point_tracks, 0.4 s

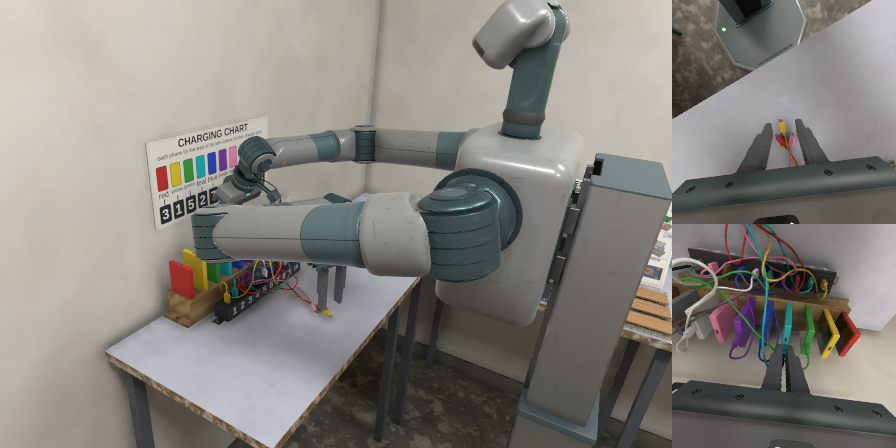R -307 14 1217, -47 68 57, -50 32 -80, 7. L -15 203 1195, -6 91 41, -77 22 -60, 42. Base. Camera 733, 6 -91 -41
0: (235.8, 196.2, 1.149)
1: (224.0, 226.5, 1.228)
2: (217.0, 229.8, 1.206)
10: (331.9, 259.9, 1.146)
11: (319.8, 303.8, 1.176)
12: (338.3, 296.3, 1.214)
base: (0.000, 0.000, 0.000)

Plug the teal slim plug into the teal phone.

0: (235.4, 196.4, 1.148)
1: (222.8, 227.1, 1.224)
2: (217.5, 229.6, 1.208)
10: (331.7, 260.2, 1.145)
11: (319.7, 304.1, 1.175)
12: (338.1, 296.5, 1.212)
